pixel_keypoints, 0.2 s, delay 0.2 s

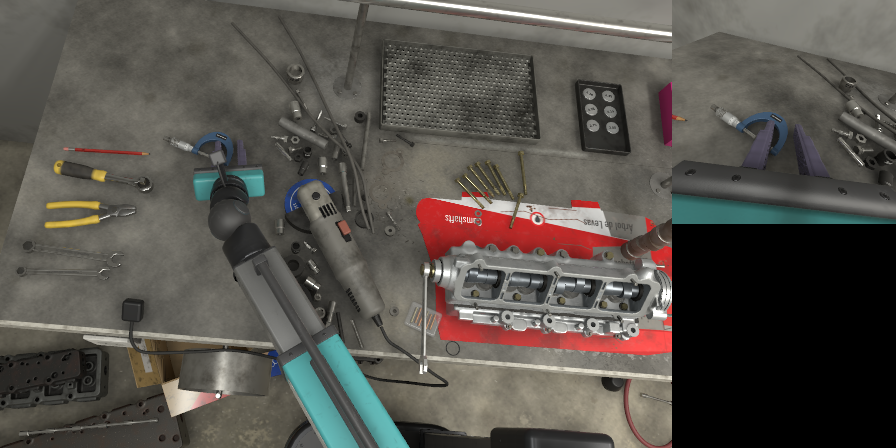R -226 -162 1130, -16 -58 80, 99 -8 14, 34. Camera 1941, 10 -35 -93

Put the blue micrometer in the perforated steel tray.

R393428500388385502398384498
